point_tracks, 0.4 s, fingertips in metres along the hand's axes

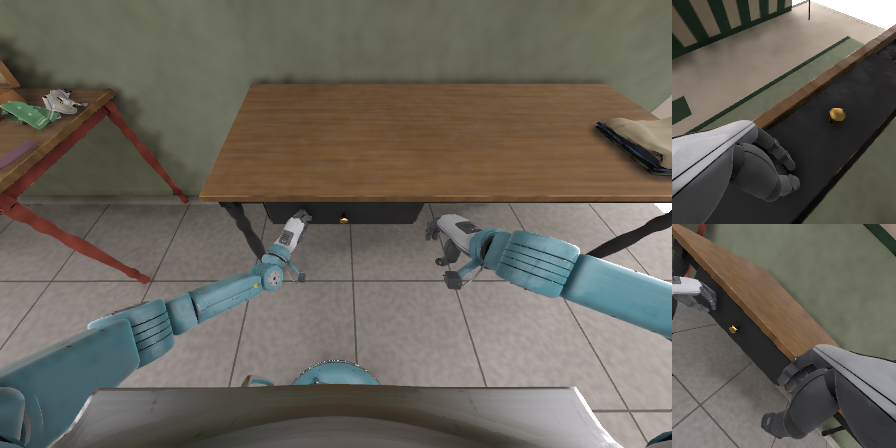R 226 55 506, -1 49 87, -10 -87 48, 44, tips 15 17 124, 21 77 125, 4 76 126. L -96 -6 739, 29 -30 91, -21 90 37, 8, tips 15 -35 125, 21 -58 126, 4 -58 125. Base. Head 0 55. Camera 1291, 0 -57 -82
0: (461.6, 220.9, 0.401)
1: (439.5, 260.6, 0.491)
2: (430.5, 234.4, 0.522)
3 thumb: (0.015, 0.017, 0.124)
4 index: (0.021, 0.077, 0.125)
5 middle: (0.004, 0.076, 0.126)
10: (288.6, 233.6, 0.630)
11: (305.3, 224.8, 0.744)
12: (306.7, 217.2, 0.734)
13 thumb: (0.015, -0.035, 0.125)
14 index: (0.021, -0.058, 0.126)
15 middle: (0.004, -0.058, 0.125)
base: (0.000, 0.000, 0.000)
head: (-0.001, 0.960)

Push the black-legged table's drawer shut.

0: (461.5, 220.8, 0.402)
1: (439.4, 260.5, 0.491)
2: (430.4, 234.4, 0.522)
10: (289.0, 230.8, 0.636)
11: (305.5, 222.8, 0.750)
12: (307.0, 214.9, 0.739)
15 middle: (0.003, -0.060, 0.125)
